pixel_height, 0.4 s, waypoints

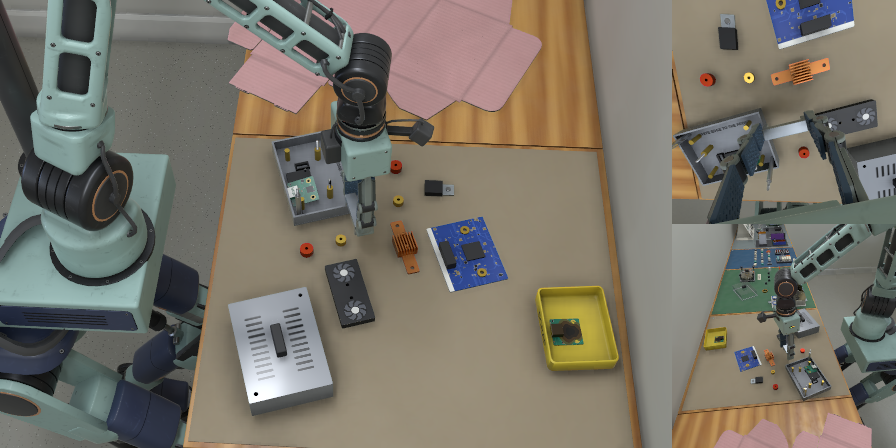R 22 1103 790, -1 100 0, 24 0 -97, 60. Base. Camera 1176, -1 82 57, 100 1 0

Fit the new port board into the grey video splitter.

R373235034499500499490 B500500500
